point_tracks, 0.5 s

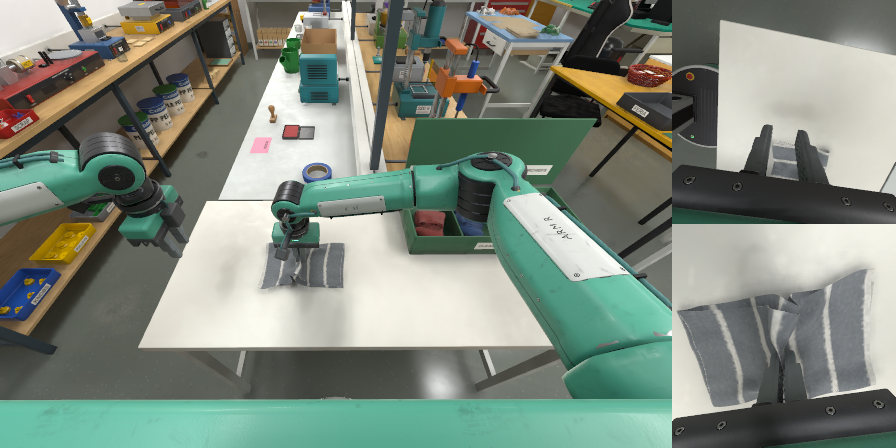R -97 91 705, 0 66 75, -100 0 0, 4. L -331 45 540, -1 65 76, 0 -76 65, 26. Base. Head 0 49. Camera 634, 0 -66 -75
0: (294.7, 227.8, 0.615)
1: (304.0, 256.1, 0.705)
2: (295.4, 256.1, 0.705)
10: (145.8, 204.4, 0.449)
11: (181.7, 235.8, 0.555)
12: (173.0, 253.8, 0.525)
base: (0.000, 0.000, 0.000)
head: (-0.001, 0.849)

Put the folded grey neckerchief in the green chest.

0: (292.0, 213.2, 0.577)
1: (302.6, 245.1, 0.667)
2: (292.8, 245.1, 0.667)
10: (145.9, 204.4, 0.449)
11: (181.8, 235.8, 0.556)
12: (173.1, 253.7, 0.526)
